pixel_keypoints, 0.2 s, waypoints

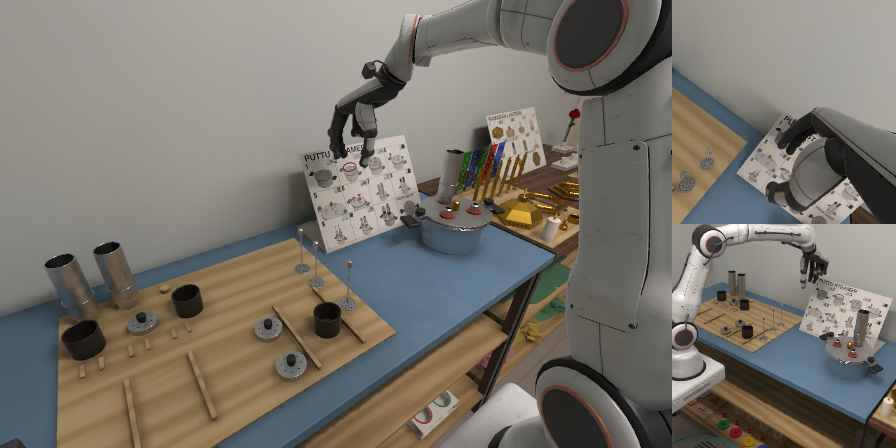R 41 -174 828, -6 88 47, -65 -39 65, 64, tips 21 24 177, 33 109 178, 9 109 178, -14 57 94, -30 55 84. Base. Camera 571, 2 -86 -50

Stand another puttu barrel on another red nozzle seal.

R500326480506408483487395477t500500500i500500500m500500500r500500500l500500500 B500500500
